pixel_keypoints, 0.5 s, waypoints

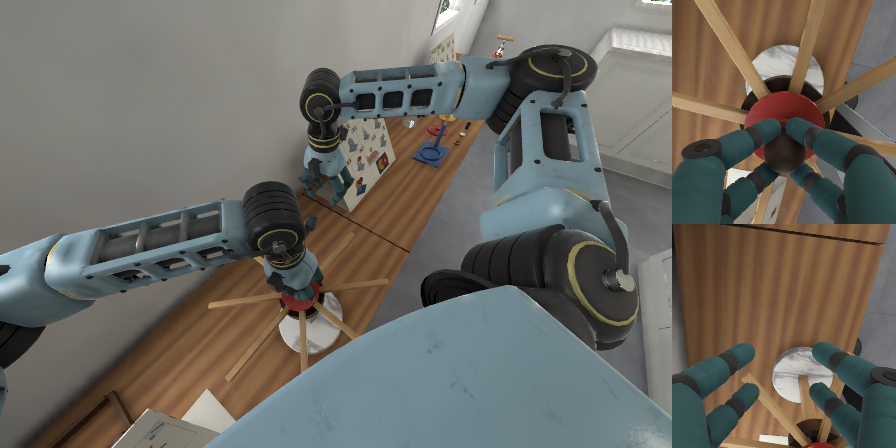R -23 -78 545, 0 58 81, 88 38 -27, 42, tips 18 -29 131, 19 29 131, -19 29 131, -19 -29 131. L -76 121 448, -1 58 81, 92 33 -23, 3, tips 20 9 129, 19 -10 130, -19 -10 130, -19 10 130. Base. Camera 740, 0 -58 -81

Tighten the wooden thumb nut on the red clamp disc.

R488389499478443501502459498t500499500i500500500m500500500r500500500 L451548496460595491461584502t499492497i500513494m500513493r500486494 B500500500
